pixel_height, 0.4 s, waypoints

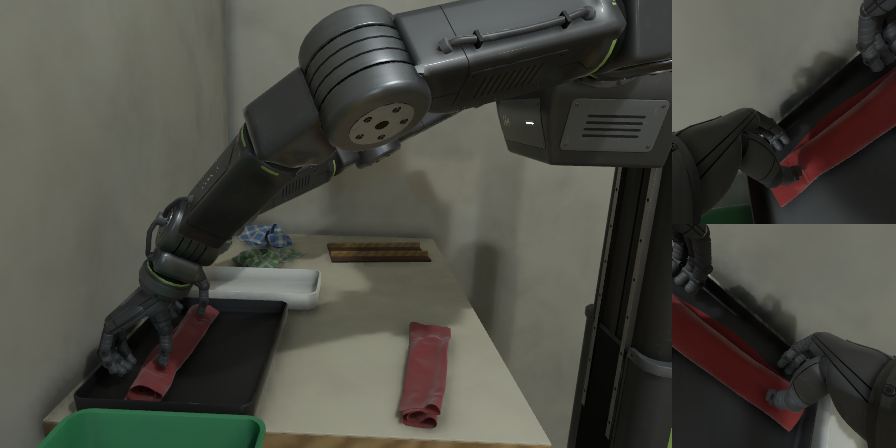R -239 337 754, 10 99 -3, -99 10 5, 32, tips 13 17 104, 18 62 105, 3 61 105, -11 62 102, -23 63 92. L -247 337 593, 10 99 3, 99 -10 -4, 32, tips 13 -17 104, 17 -62 105, 4 -62 105, -10 -62 102, -23 -64 92. Base. Camera 373, 1 24 97, 100 -2 0

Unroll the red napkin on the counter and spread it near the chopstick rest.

R216270107501500531501t500500500i500500500m500500500r500500500l500500500 L181311107502499532501t500500500i500500500m500500500r500500500l500500500 B500500500
